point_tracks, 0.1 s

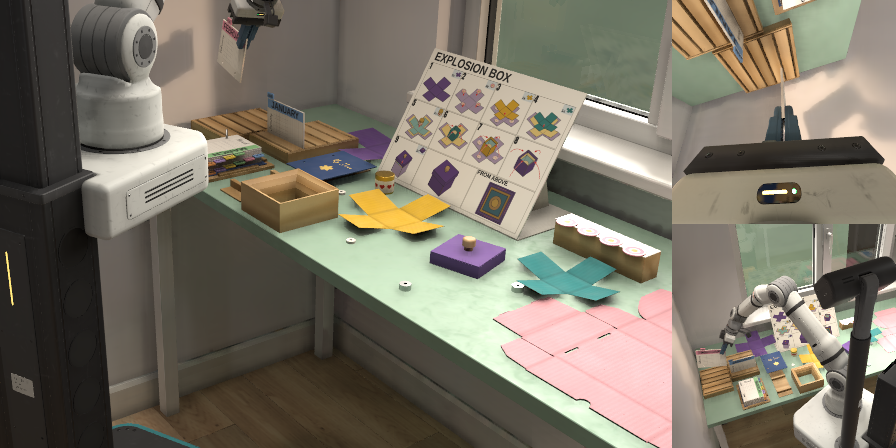R -210 -412 2179, -36 60 71, -88 5 -48, 3. Base. Camera 713, 3 -92 -40
0: (258.4, 1.2, 2.093)
1: (247.1, 41.9, 2.184)
2: (237.8, 41.5, 2.173)
base: (0.000, 0.000, 0.000)

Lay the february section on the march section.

0: (257.6, 6.4, 2.071)
1: (243.0, 44.1, 2.165)
2: (234.6, 42.5, 2.156)
